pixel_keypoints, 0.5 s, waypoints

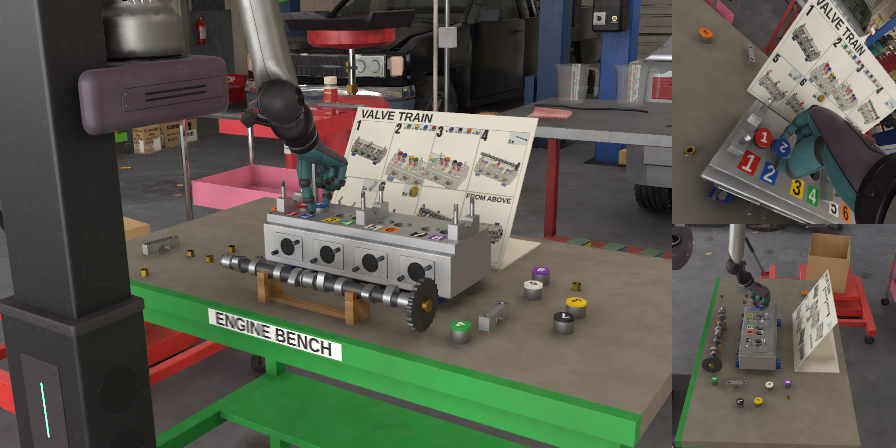R -33 -39 1527, 3 96 27, 59 -24 77, 16, tips 14 26 124, 15 67 125, 7 45 63, -10 43 56, -22 42 50. Base. Camera 499, -3 -96 -27

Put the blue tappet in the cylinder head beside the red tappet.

R479375500472473493491463506t500482500i500518500m500498508r500498505l500498505 B500500500
